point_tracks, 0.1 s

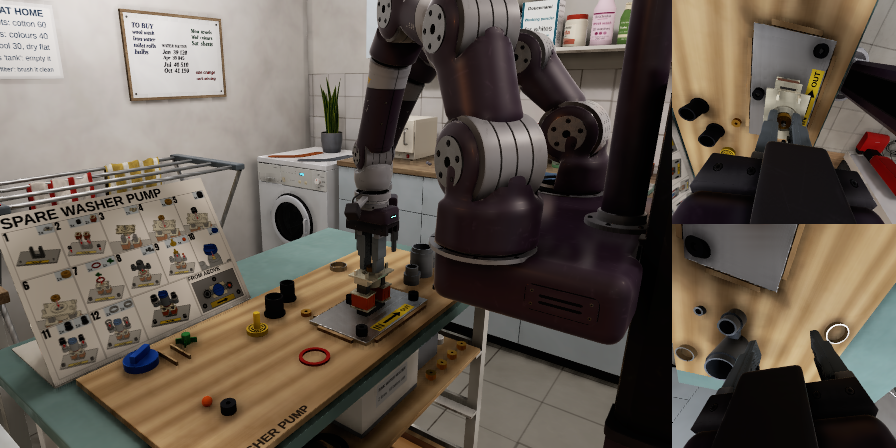R 98 50 1167, 1 96 28, -99 -3 15, 72. L 73 81 975, 1 96 29, 78 17 -60, 20. Base. Camera 482, -1 -96 -29
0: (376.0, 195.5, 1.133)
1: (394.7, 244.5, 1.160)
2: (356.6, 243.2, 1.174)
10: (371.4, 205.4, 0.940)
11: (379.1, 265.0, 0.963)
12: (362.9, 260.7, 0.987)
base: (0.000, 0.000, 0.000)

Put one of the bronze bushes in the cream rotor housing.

0: (376.0, 195.6, 1.133)
1: (394.8, 244.6, 1.161)
2: (356.6, 243.3, 1.174)
10: (371.4, 205.2, 0.941)
11: (383.7, 266.1, 0.957)
12: (358.5, 259.3, 0.994)
